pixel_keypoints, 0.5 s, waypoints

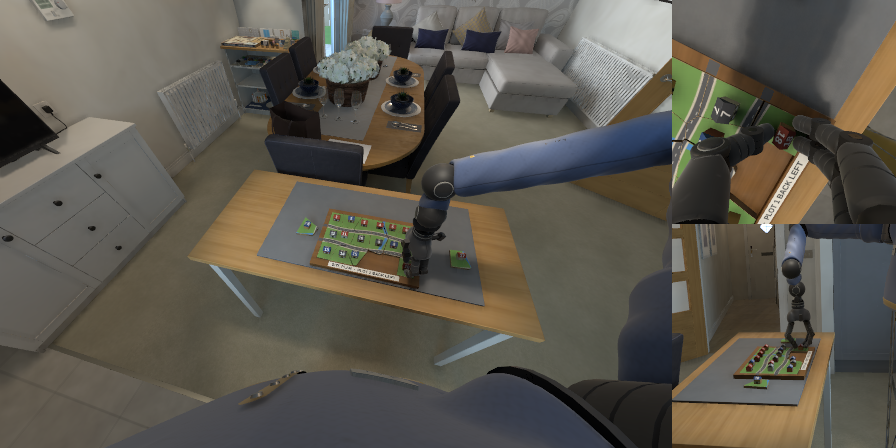R 262 145 803, 3 65 76, 16 75 -65, 24, tips 0 -24 177, 15 21 178, -15 23 178. Base. Camera 767, 0 -64 -77

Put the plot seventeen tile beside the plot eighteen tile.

R590519472580541479581561470t500495500i500507500m500504500 B500500500
